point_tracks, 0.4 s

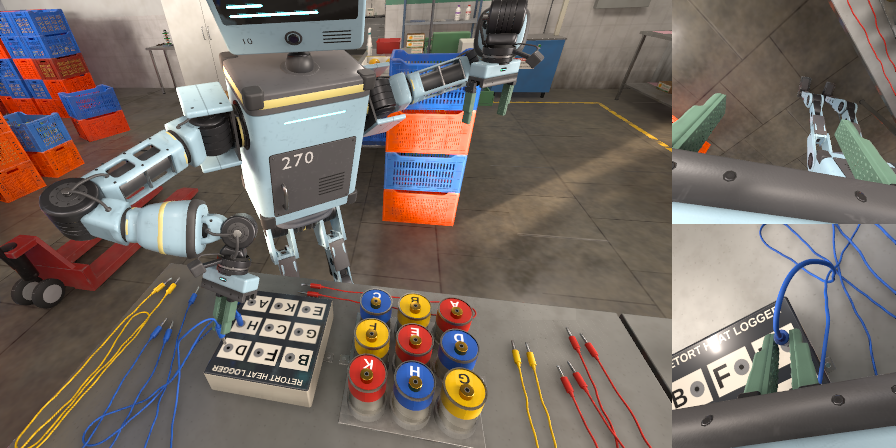R -242 216 697, -21 97 8, -90 -22 38, 12. L 375 -277 826, 4 82 58, -89 29 -35, 110. Base. Camera 710, -4 -81 -58
0: (231.2, 270.4, 0.688)
1: (226.8, 327.5, 0.691)
2: (215.1, 322.3, 0.704)
10: (495.3, 60.5, 0.757)
11: (464.4, 117.7, 0.803)
12: (502.2, 108.6, 0.849)
base: (0.000, 0.000, 0.000)

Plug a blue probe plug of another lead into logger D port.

0: (234.2, 275.0, 0.696)
1: (227.6, 330.2, 0.702)
2: (220.3, 326.9, 0.710)
10: (495.3, 60.5, 0.757)
11: (464.5, 117.7, 0.803)
12: (502.2, 108.6, 0.849)
